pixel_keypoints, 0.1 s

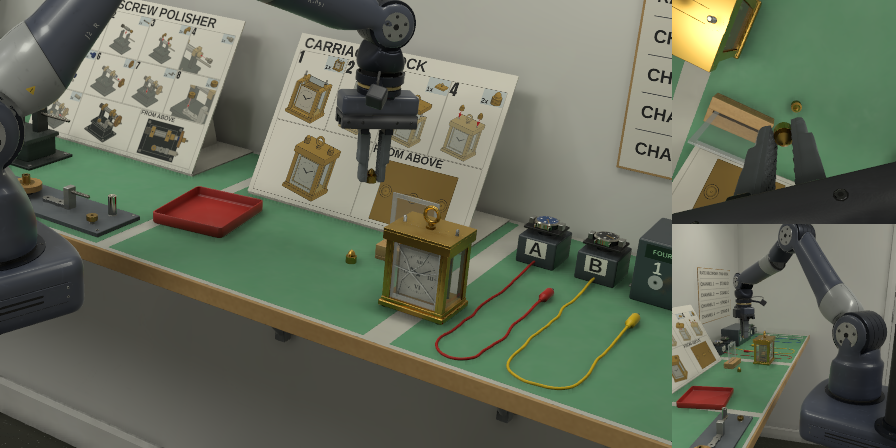R 52 -75 1646, -7 93 36, -98 1 -22, 16. Camera 697, 6 -93 -37

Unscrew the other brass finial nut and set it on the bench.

R533310514533427511519424517
